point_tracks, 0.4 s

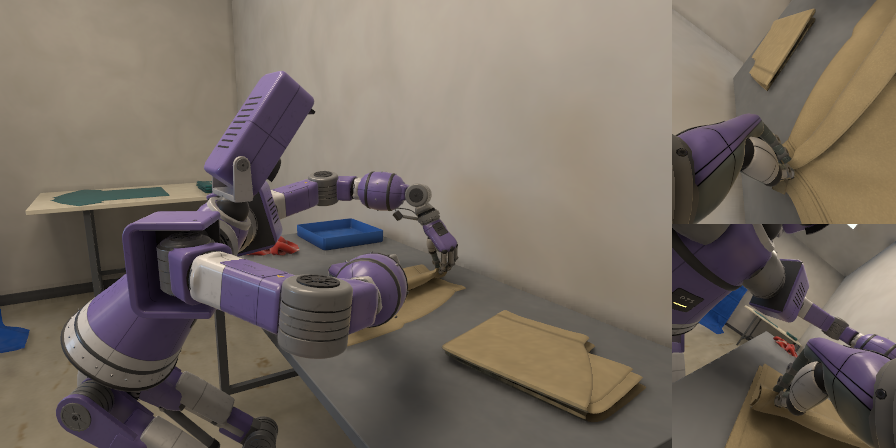R -5 177 1035, -23 74 63, -41 -66 63, 0, tips 13 36 124, 22 48 125, 3 49 126, -12 47 122. L 304 128 1309, 12 87 48, -52 -36 77, 0, tips 17 -40 125, 21 -56 126, 5 -53 125, -13 -47 121. Base. Camera 1273, -1 -98 -22
0: (345.4, 263.9, 0.960)
1: (334.5, 303.0, 1.029)
2: (331.0, 296.3, 1.042)
3: (0.013, 0.036, 0.124)
4: (0.022, 0.048, 0.125)
5: (0.003, 0.049, 0.126)
6: (-0.012, 0.047, 0.122)
10: (438.9, 231.5, 1.251)
11: (436.7, 265.3, 1.317)
12: (441.5, 268.3, 1.302)
13: (0.017, -0.040, 0.125)
14: (0.021, -0.056, 0.126)
15: (0.005, -0.053, 0.125)
16: (-0.013, -0.047, 0.121)
base: (0.000, 0.000, 0.000)

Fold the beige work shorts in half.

0: (350.1, 274.2, 0.943)
1: (338.1, 312.0, 1.014)
2: (334.5, 305.0, 1.027)
3: (0.021, 0.078, 0.101)
4: (0.017, 0.024, 0.111)
5: (0.005, 0.036, 0.118)
10: (444.9, 235.6, 1.237)
11: (439.0, 268.1, 1.309)
12: (443.6, 271.7, 1.294)
13: (0.022, -0.082, 0.100)
14: (0.019, -0.030, 0.114)
15: (0.005, -0.039, 0.118)
